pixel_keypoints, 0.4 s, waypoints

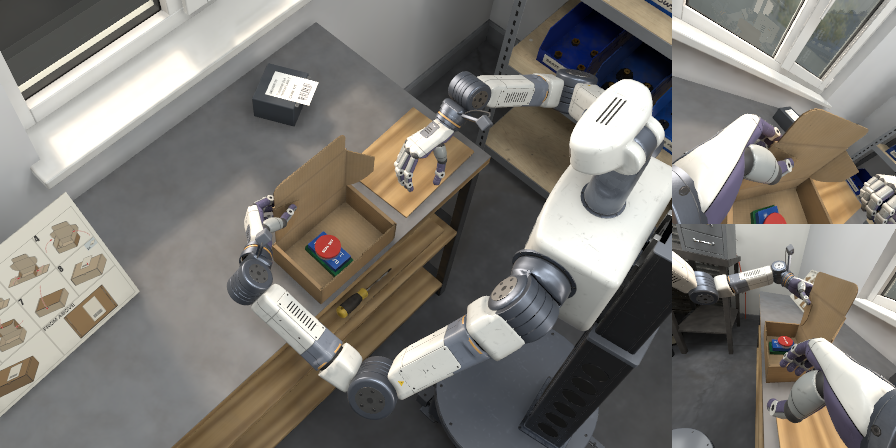R 194 -93 1886, -2 85 53, -93 18 -33, 52, tips 15 13 124, 21 80 125, 4 81 125, -12 81 122, -27 83 109. L -101 -38 1795, 69 -38 62, 68 65 -35, 4, tips 15 -39 124, 21 -58 125, 4 -58 124, -12 -63 121, -28 -59 109. Base. Camera 2538, 1 -49 -87

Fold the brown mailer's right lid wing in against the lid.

R588340519600420503566418507t500499500i500500500m500500500r500500500l500500500 L409504500455476501449468500t499487495i500507498m500507497r500499500l500500500 B500500500
